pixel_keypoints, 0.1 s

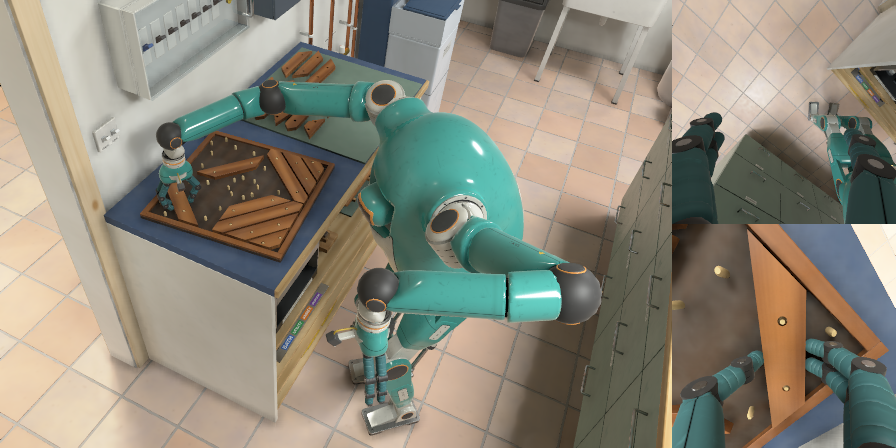R -452 -67 1674, -8 69 72, -90 26 -35, 43, tips 0 -30 145, 12 30 146, -12 30 147. L 55 271 1119, -7 69 72, -24 -71 66, 126, tips 0 75 145, 12 -74 147, -12 -74 147. Base. Camera 1209, 6 -70 -71

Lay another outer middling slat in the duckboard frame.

R340417500356459501332468499t500497500i500502500m500503500 B500500500
